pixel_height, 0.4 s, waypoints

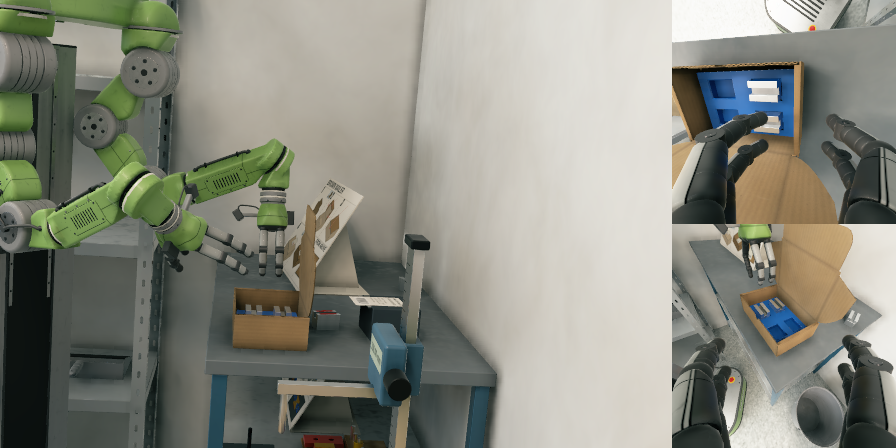R -207 342 1634, 45 57 69, 88 -13 -46, 126, tips 18 -74 147, 18 74 147, -18 74 147, -18 -74 147. L -113 419 1944, 5 97 -22, -6 22 97, 65, tips 18 55 146, 18 -26 147, -18 -26 147, -18 54 147. Base. Camera 537, 1 15 99, 100 -8 0

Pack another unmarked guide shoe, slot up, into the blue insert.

R210258196500500500500 L281254132489513468499t500500500i500500500m500500500r500500500 B500500500
